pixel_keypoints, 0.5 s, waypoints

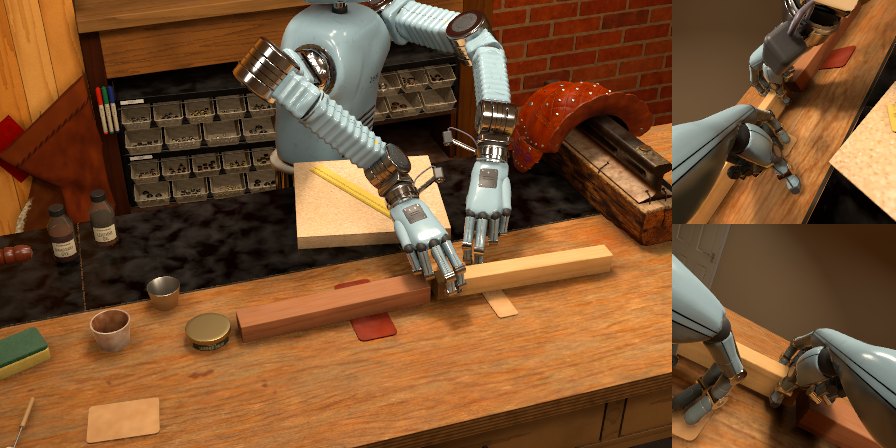R 200 103 1634, 27 88 40, 24 34 -91, 34, tips 17 64 127, 26 116 127, 6 115 127, -10 65 57, -22 63 51. L 270 39 1748, 6 75 66, 20 -66 72, 62, tips 16 -51 128, 26 -131 127, 6 -128 128, -9 -63 72, -21 -60 62. Camera 1927, -3 -84 -54

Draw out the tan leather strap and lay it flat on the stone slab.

R595496500606577496614589504t500505500i500496500m500495499r500500500l502499500 L661432536659474536658516543t500501500i499505502m500500500r500499499l501500500
